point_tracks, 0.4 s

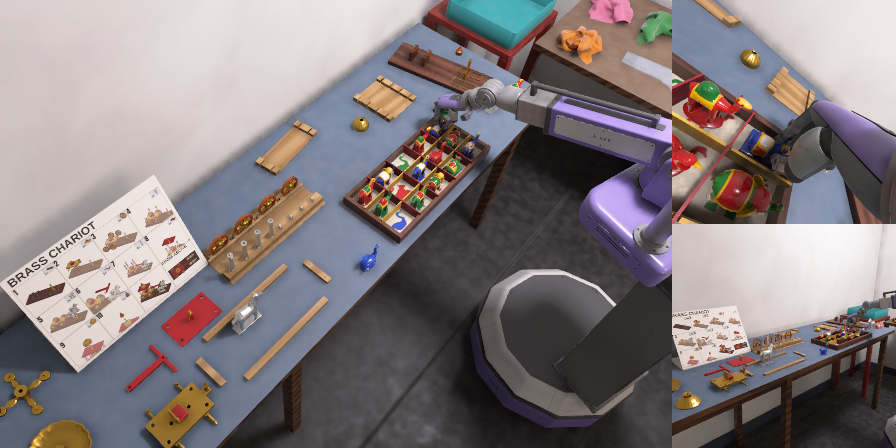R 345 -331 1910, -10 56 82, -74 -60 32, 12, tips 15 32 122, 23 60 122, 6 58 123, -7 28 65, -17 31 59. Base. Camera 1405, 5 -57 -82
0: (449.7, 94.9, 1.811)
1: (443.9, 124.7, 1.905)
2: (436.1, 119.4, 1.915)
3: (0.015, 0.032, 0.122)
4: (0.023, 0.060, 0.122)
5: (0.006, 0.058, 0.123)
6: (-0.007, 0.028, 0.065)
7: (-0.017, 0.031, 0.059)
base: (0.000, 0.000, 0.000)

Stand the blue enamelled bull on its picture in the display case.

0: (449.3, 96.3, 1.815)
1: (443.8, 126.1, 1.908)
2: (435.6, 120.5, 1.919)
3: (0.015, 0.031, 0.122)
4: (0.023, 0.061, 0.122)
5: (0.006, 0.059, 0.123)
6: (-0.008, 0.028, 0.065)
7: (-0.016, 0.031, 0.058)
